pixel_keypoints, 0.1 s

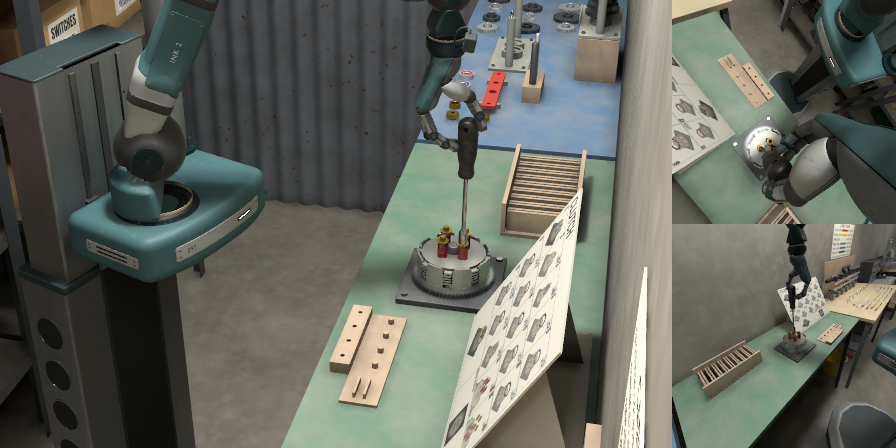R 206 -145 1719, 61 71 35, -79 50 36, 38, tips 16 20 124, 24 72 125, 7 73 126. Base. Camera 1041, -2 -86 -50

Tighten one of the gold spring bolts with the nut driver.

R585274508638354500617373500t501511498i499494499m500492498 B500500500
